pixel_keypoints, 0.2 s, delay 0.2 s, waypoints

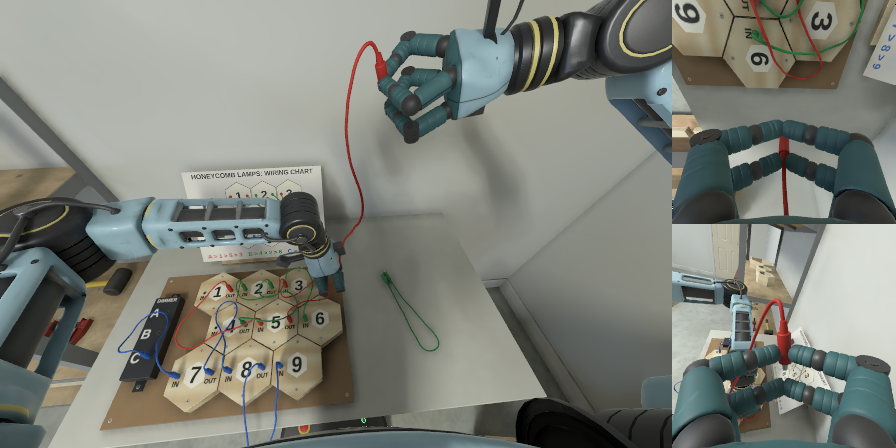R 47 -155 274, -93 6 35, 10 -90 42, 5, tips 18 -10 109, 19 11 108, -19 5 107, -19 -5 107. L -5 124 534, 24 60 76, -12 -76 64, 0, tips 19 4 110, 19 -6 110, -19 -9 109, -19 9 109. Base. Head -5 48. Camera 671, 0 -67 -74

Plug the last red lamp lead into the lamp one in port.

R569391829491424763491409750t500507496i500487489m500491492r500509492 L428535490450565500452580492t500495496i500509493m500507495r500493495 B500500500
